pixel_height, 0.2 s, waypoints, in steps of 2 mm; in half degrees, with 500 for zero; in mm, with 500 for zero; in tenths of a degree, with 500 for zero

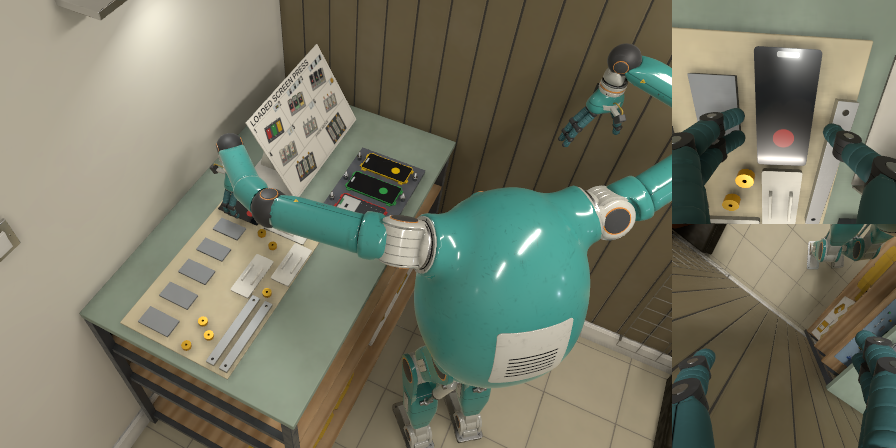R 666 1109 1167, 0 100 0, -97 0 -23, 126, tips 0 -75 146, 12 74 147, -12 74 147. L -278 1411 1188, 2 100 0, 46 0 89, 74, tips 0 46 145, 12 -44 147, -12 -45 146. Base. Camera 2262, 0 79 62, 100 0 0

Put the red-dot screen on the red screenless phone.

R590134576500500500500 L241204420500500500496t500499500i500501500m500501500 B500500500
